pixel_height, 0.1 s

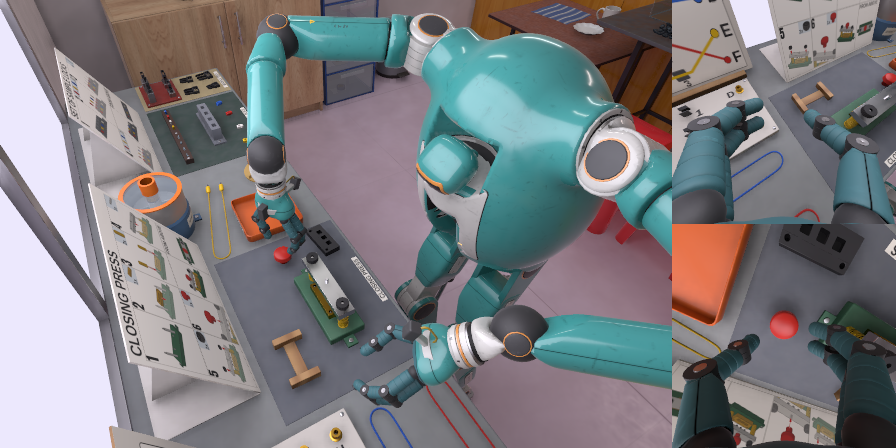R -134 734 674, 1 100 0, 86 -1 -51, 54, tips 0 -36 145, 12 35 146, -12 35 147. L 42 648 322, -81 58 9, 10 0 99, 45, tips 0 31 146, 12 -31 147, -12 -30 147. Base. Camera 809, -1 71 70, 100 1 0

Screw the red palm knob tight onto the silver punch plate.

R280239073500500500499t500501500i500499500m500499500 L367367161500500500500t500500500i500500500m500500500
